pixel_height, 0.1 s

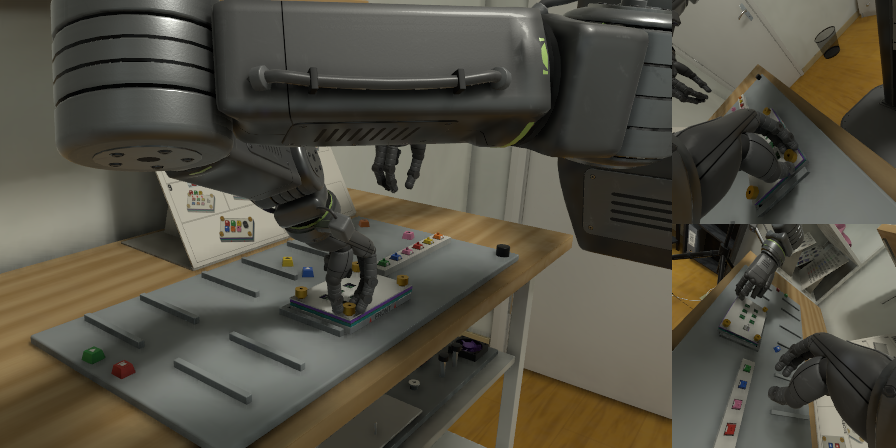R 105 222 930, 0 100 0, -85 0 -53, 21, tips 12 22 105, 20 56 105, 5 56 105, -8 34 56, -18 33 50. L 24 312 683, 0 100 0, -68 0 -74, 11, tips 7 -26 104, 25 -46 105, 8 -52 105, -8 -34 55, -18 -33 49. Base. Camera 361, 1 30 95, 100 -3 0

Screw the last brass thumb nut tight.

R399182139500500500499t500499500i500500500m500500500l500500500 L348303048500500500506t502504500i500495500m496498500r500500500l500500499 B500500500
